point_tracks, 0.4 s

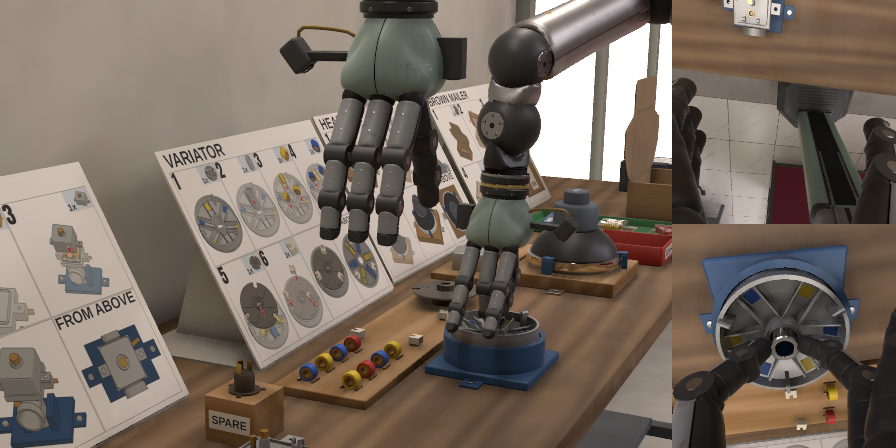R 199 110 1311, -4 99 16, -47 12 -87, 18, tips 0 -19 145, 23 87 141, 0 18 146, -23 87 141. L 48 -16 835, 0 98 21, 42 -19 89, 126, tips 0 76 145, 23 -74 147, 0 -74 147, -23 -74 147. Base. Camera 1309, 0 -98 -21
0: (501.4, 216.2, 1.291)
1: (499.9, 308.2, 1.327)
2: (489.4, 314.3, 1.294)
3: (0.000, -0.019, 0.145)
4: (0.023, 0.087, 0.141)
5: (0.000, 0.018, 0.146)
6: (-0.023, 0.087, 0.141)
10: (397.1, 50.3, 0.811)
11: (426.8, 188.8, 0.900)
12: (358.0, 220.2, 0.771)
13: (0.000, 0.076, 0.145)
14: (0.023, -0.074, 0.147)
15: (0.000, -0.074, 0.147)
16: (-0.023, -0.074, 0.147)
base: (0.000, 0.000, 0.000)

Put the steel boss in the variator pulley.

0: (501.4, 215.8, 1.291)
1: (500.1, 307.7, 1.328)
2: (489.1, 314.1, 1.293)
3: (0.000, -0.020, 0.145)
4: (0.023, 0.088, 0.141)
5: (0.000, 0.019, 0.146)
6: (-0.023, 0.088, 0.141)
10: (396.9, 50.4, 0.811)
11: (426.5, 188.8, 0.900)
12: (357.7, 220.3, 0.771)
